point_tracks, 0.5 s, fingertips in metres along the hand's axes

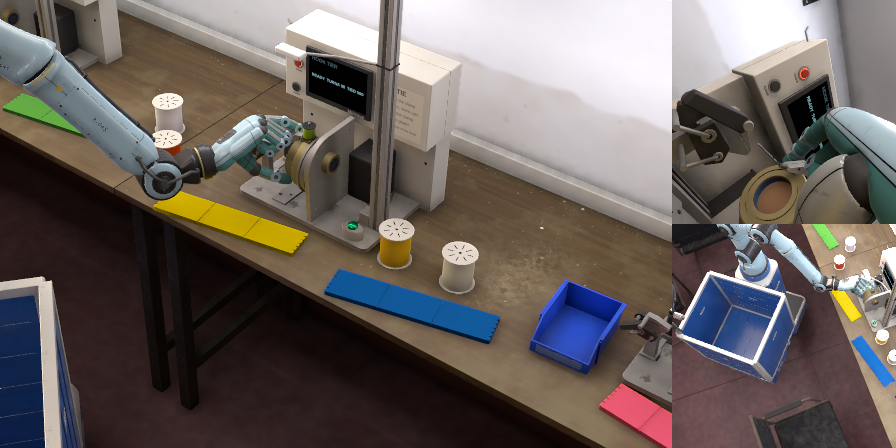R -80 -130 2070, 85 33 40, 39 -91 -9, 48, tips 18 11 148, 18 101 149, 8 53 75, -12 51 67, -26 50 61. Camera 1305, 2 -78 -62
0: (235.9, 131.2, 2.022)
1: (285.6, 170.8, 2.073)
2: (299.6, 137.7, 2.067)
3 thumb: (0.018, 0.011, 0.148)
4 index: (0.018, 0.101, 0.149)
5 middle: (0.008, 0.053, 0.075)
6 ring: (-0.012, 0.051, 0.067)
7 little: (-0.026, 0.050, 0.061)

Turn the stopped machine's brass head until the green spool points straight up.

0: (235.0, 131.6, 2.021)
1: (285.0, 170.9, 2.073)
2: (299.1, 137.0, 2.066)
4 index: (0.018, 0.101, 0.150)
7 little: (-0.025, 0.049, 0.061)
